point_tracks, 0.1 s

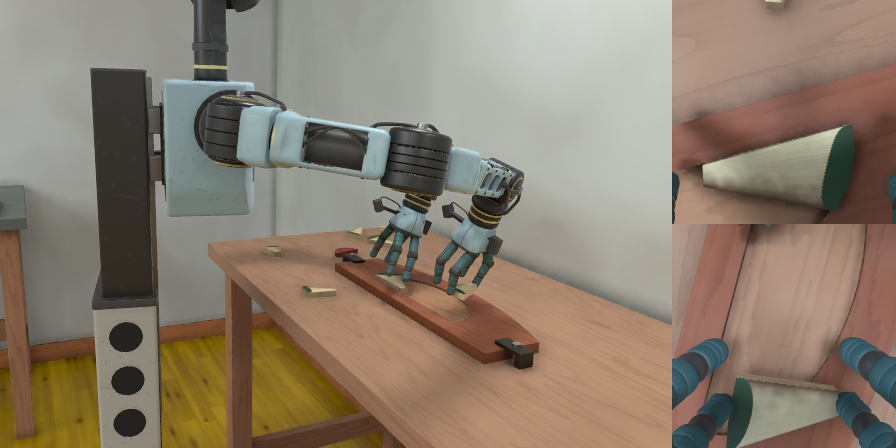R 240 110 1243, -26 85 45, 74 -12 66, 62, tips 19 -39 131, 19 39 131, -19 39 131, -19 -39 131. L 116 90 1375, -39 91 13, -18 -22 96, 112, tips 19 72 128, 19 -72 128, -19 -72 128, -19 72 128. Base. Camera 453, 3 -97 -22
0: (478.5, 226.8, 1.189)
1: (443.6, 282.4, 1.216)
2: (469.0, 274.9, 1.270)
3: (0.019, -0.039, 0.131)
4: (0.019, 0.039, 0.131)
5: (-0.019, 0.039, 0.131)
6: (-0.019, -0.039, 0.131)
10: (410.5, 214.0, 1.360)
11: (380.5, 256.0, 1.438)
12: (396.3, 272.9, 1.312)
13: (0.019, 0.072, 0.128)
14: (0.019, -0.072, 0.128)
15: (-0.019, -0.072, 0.128)
16: (-0.019, 0.072, 0.128)
base: (0.000, 0.000, 0.000)

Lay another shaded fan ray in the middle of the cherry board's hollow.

0: (475.0, 223.5, 1.215)
1: (445.6, 282.2, 1.217)
2: (453.8, 271.2, 1.291)
4: (0.019, 0.038, 0.131)
5: (-0.019, 0.027, 0.131)
6: (-0.019, -0.027, 0.130)
10: (401.5, 206.3, 1.374)
11: (371.9, 248.4, 1.452)
12: (387.6, 264.4, 1.326)
13: (0.019, 0.072, 0.127)
15: (-0.019, -0.072, 0.127)
